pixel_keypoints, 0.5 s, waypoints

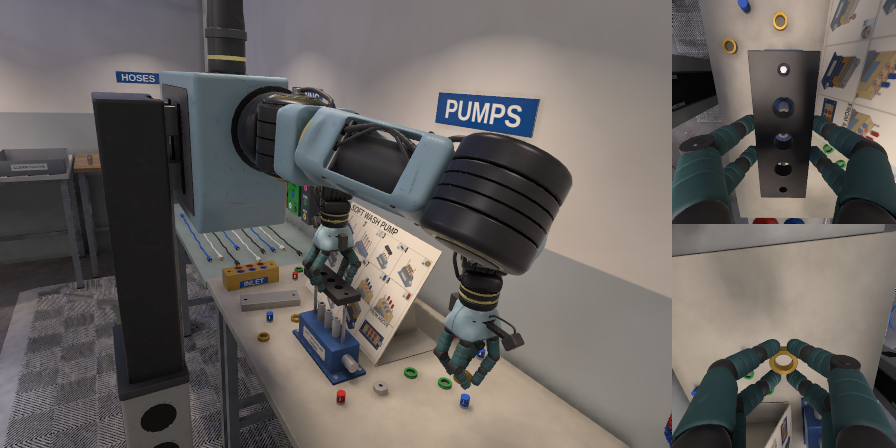R 213 248 689, -6 94 33, -91 8 -41, 6, tips 19 -11 130, 19 11 131, -19 10 131, -19 -11 130. L -11 126 922, -6 94 32, 87 -11 48, 49, tips 19 32 130, 19 -33 131, -19 -33 131, -19 32 131. Base. Camera 1410, 5 -94 -32

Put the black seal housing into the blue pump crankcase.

R638626500630717498620721501t500500500i500499500m500499500r500501500 L495540521502609516482616524t500478494i500537487m500537487r500464487 B500500500
